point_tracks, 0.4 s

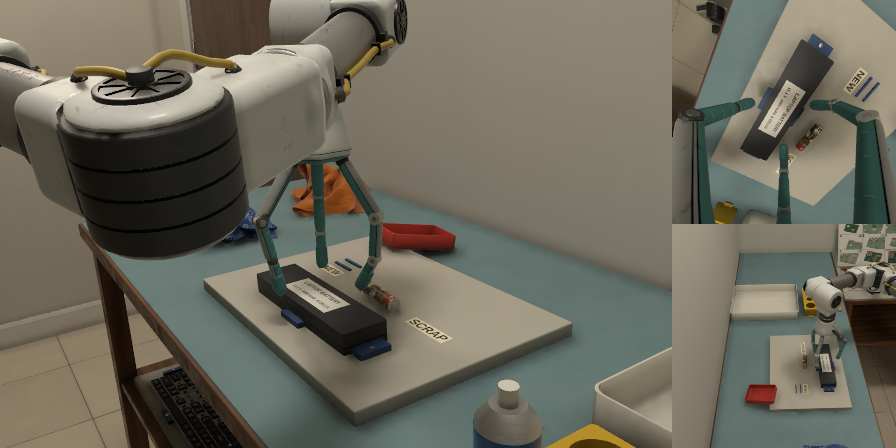R -16 61 789, 4 95 30, 84 -20 50, 92, tips 0 -56 199, 43 26 199, -44 25 199. Base. Camera 372, -5 -95 -31
0: (316.7, 177.1, 0.752)
1: (280.7, 284.8, 0.760)
2: (359.4, 263.1, 0.817)
3: (0.000, -0.056, 0.199)
4: (0.043, 0.026, 0.199)
5: (-0.044, 0.025, 0.199)
base: (0.000, 0.000, 0.000)

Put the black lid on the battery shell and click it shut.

0: (301.4, 180.2, 0.747)
1: (250.6, 285.3, 0.744)
2: (337.4, 274.1, 0.806)
3: (0.000, -0.055, 0.199)
4: (0.047, 0.028, 0.199)
5: (-0.047, 0.027, 0.199)
